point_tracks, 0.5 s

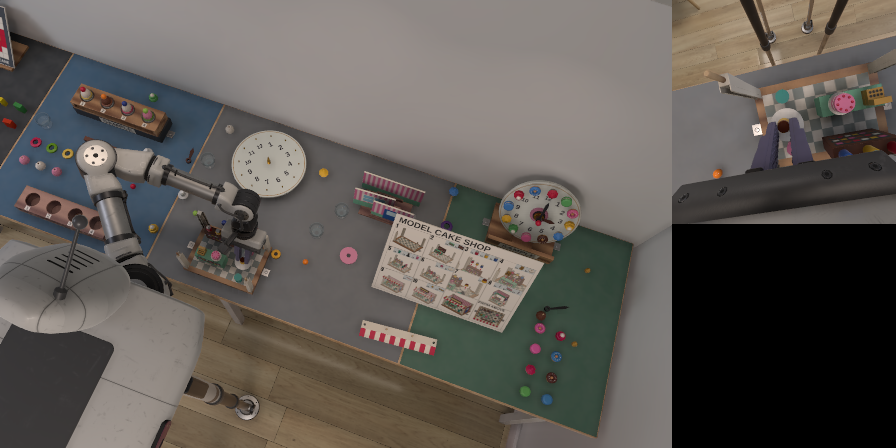R -260 94 1617, -15 63 76, -94 -33 9, 15. Base. Camera 1643, 3 -35 -94
0: (243.2, 229.8, 1.525)
1: (247.9, 258.7, 1.615)
2: (236.2, 254.4, 1.618)
base: (0.000, 0.000, 0.000)

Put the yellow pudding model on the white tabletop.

0: (242.5, 229.7, 1.534)
1: (246.9, 258.2, 1.624)
2: (236.2, 254.3, 1.627)
